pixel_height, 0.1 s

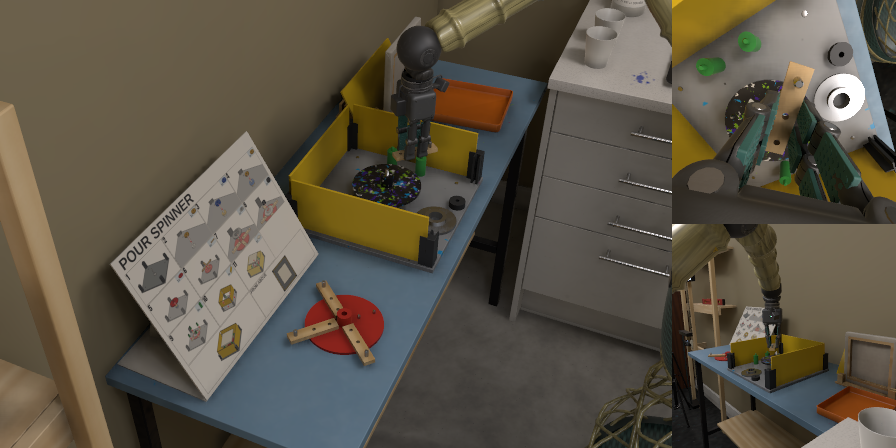R 155 1039 1492, 0 100 0, 36 0 -93, 21. Base. Camera 1173, 0 64 77, 100 1 0

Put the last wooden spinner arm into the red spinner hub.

R408149152500500500479 B500500500
